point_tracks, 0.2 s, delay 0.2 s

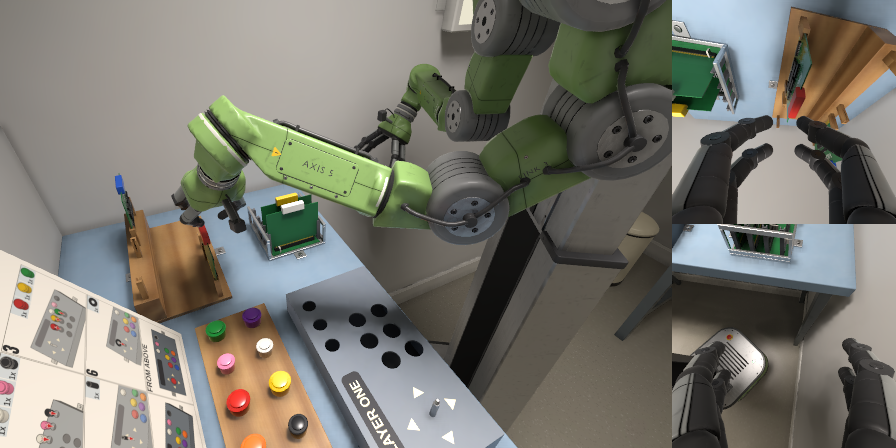R 108 -164 1009, -49 84 23, -61 -52 59, 126, tips 18 -74 147, 18 74 147, -18 74 147, -18 -74 147. L -235 -27 657, -41 32 85, -80 33 -51, 25, tips 19 21 147, 18 -20 146, -18 -20 147, -18 21 147. Base. Camera 551, 3 -80 -60
0: (395.8, 126.6, 0.981)
1: (391.5, 176.4, 0.965)
2: (356.4, 154.4, 1.052)
3: (0.018, -0.074, 0.147)
4: (0.018, 0.074, 0.147)
5: (-0.018, 0.074, 0.147)
6: (-0.018, -0.074, 0.147)
10: (214.7, 180.5, 0.554)
11: (194.4, 212.1, 0.645)
12: (218.6, 204.5, 0.668)
13: (0.019, 0.021, 0.147)
14: (0.018, -0.020, 0.146)
15: (-0.018, -0.020, 0.147)
16: (-0.018, 0.021, 0.147)
base: (0.000, 0.000, 0.000)

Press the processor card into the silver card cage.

0: (395.8, 126.6, 0.981)
1: (391.4, 176.5, 0.965)
2: (356.3, 154.4, 1.052)
10: (197.1, 189.0, 0.546)
11: (185.0, 217.4, 0.644)
12: (211.3, 211.3, 0.663)
14: (0.018, -0.021, 0.146)
16: (-0.018, 0.020, 0.147)
